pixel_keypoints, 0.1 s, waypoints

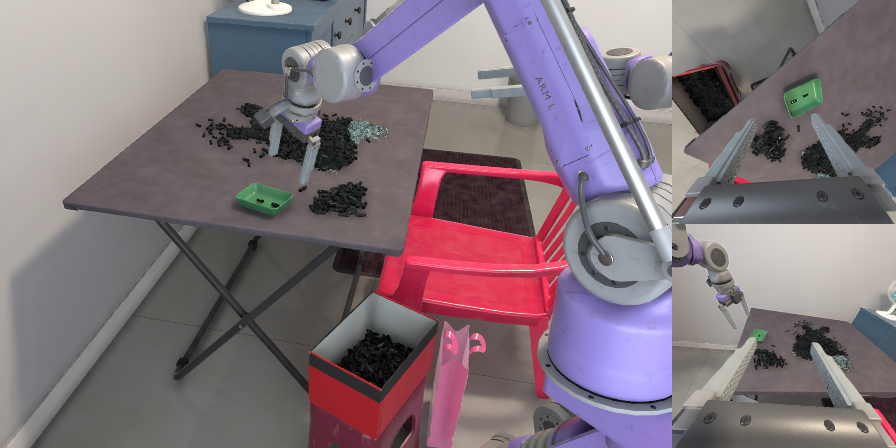R 279 -270 1122, -92 -1 39, 32 -58 75, 80. L -93 -119 1152, -20 61 76, -69 -64 33, 80. Camera 1328, 3 -85 -53

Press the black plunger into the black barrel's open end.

R709281500 L464342538443386538456437518
